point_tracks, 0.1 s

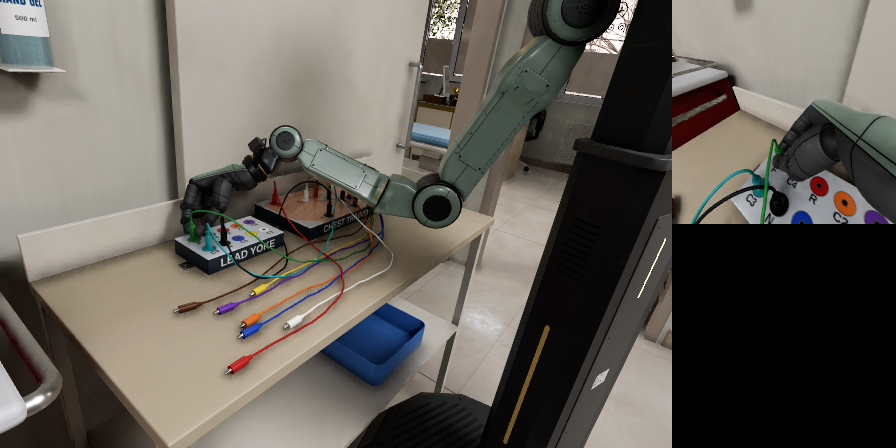R -290 8 831, -28 93 -25, -94 -21 28, 0, tips 22 45 148, 22 69 149, 8 54 76, -13 51 67. Base. Camera 424, 9 -91 -40
0: (215.2, 174.9, 0.861)
1: (198.5, 228.0, 0.828)
2: (190.4, 225.9, 0.834)
3: (0.022, 0.045, 0.148)
4: (0.022, 0.069, 0.149)
5: (0.008, 0.054, 0.076)
6: (-0.013, 0.051, 0.067)
base: (0.000, 0.000, 0.000)

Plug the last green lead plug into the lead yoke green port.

0: (215.5, 181.2, 0.864)
1: (200.0, 234.6, 0.832)
2: (191.6, 232.6, 0.838)
3: (0.025, 0.084, 0.127)
4: (0.030, 0.030, 0.127)
5: (0.008, 0.053, 0.076)
6: (-0.013, 0.051, 0.068)
